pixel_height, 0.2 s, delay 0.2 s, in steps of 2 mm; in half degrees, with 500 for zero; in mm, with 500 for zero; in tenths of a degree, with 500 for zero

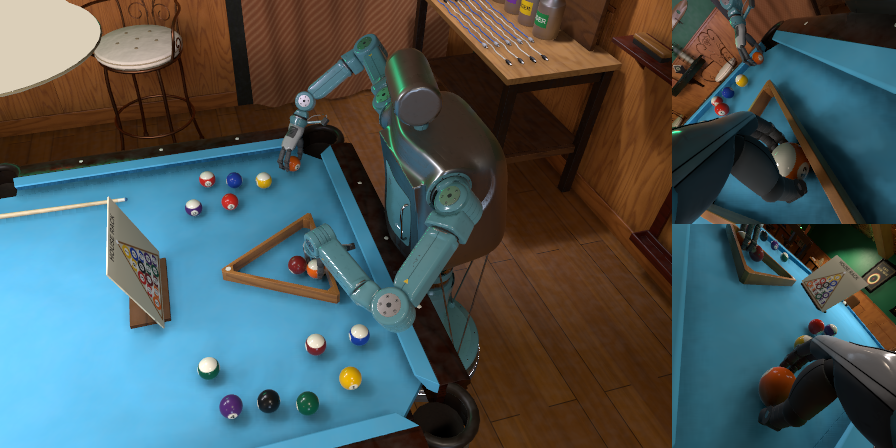R -144 1273 1678, -1 100 -1, -56 -1 -83, 63, tips 15 7 124, 21 86 126, 4 86 126. L -47 1275 1165, 2 100 -9, 35 -9 -93, 51, tips 15 -13 124, 21 -80 125, 4 -79 125. Base. Camera 2063, 1 68 73, 100 -1 0

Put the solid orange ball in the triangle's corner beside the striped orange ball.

R292162394500500500486t500508500i500492500m500492500 L315267394500500500503t500502500i500497500m500498500
